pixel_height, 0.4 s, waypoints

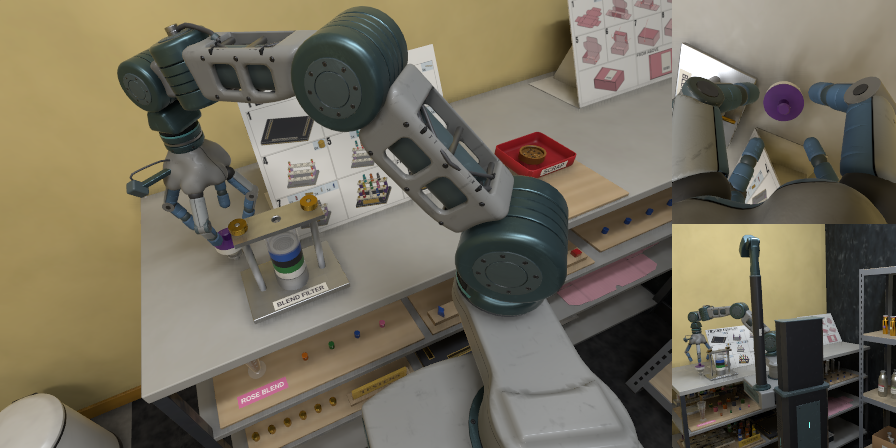R -262 441 496, 0 100 0, -7 0 100, 80, tips 0 -49 157, 49 0 157, 0 49 158, -50 0 157. Base. Camera 553, -7 69 72, 99 11 0

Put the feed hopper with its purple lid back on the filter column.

R222225092500499500499t500500500i500500500m500500500r500500500 B500500500
